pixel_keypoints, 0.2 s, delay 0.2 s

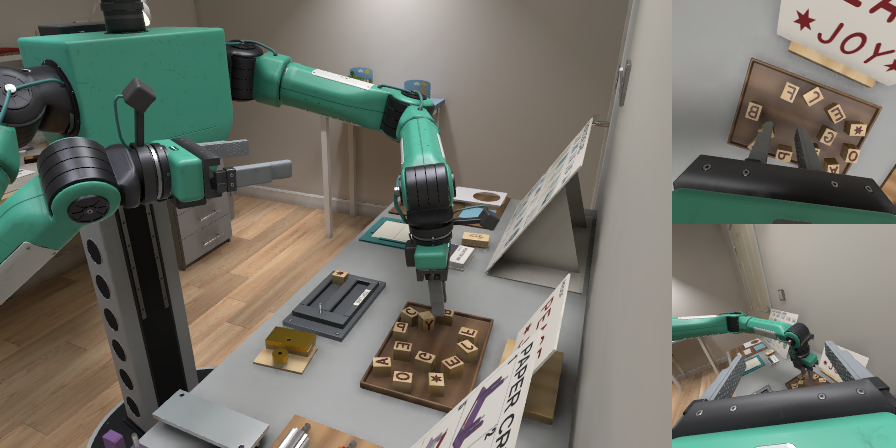R -98 -84 649, 83 -19 53, 56 33 -76, 110. L 176 133 869, 17 91 38, -26 41 -87, 31. Base. Camera 562, -3 -91 -41

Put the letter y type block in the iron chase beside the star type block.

R328420499 L622533476588618518606602502 B500500500
